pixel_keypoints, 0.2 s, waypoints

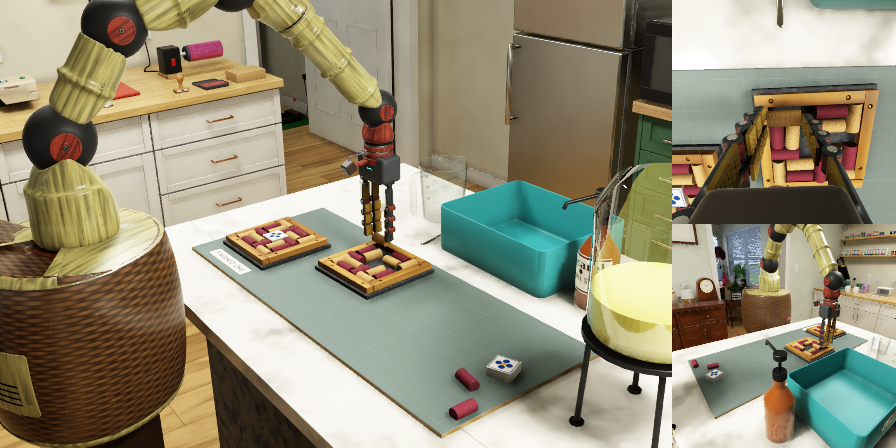R 101 11 1849, 4 92 40, 59 30 -75, 44. Base. Camera 832, -5 -92 -40

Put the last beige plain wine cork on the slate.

R542435500536503499551515502 B500500500
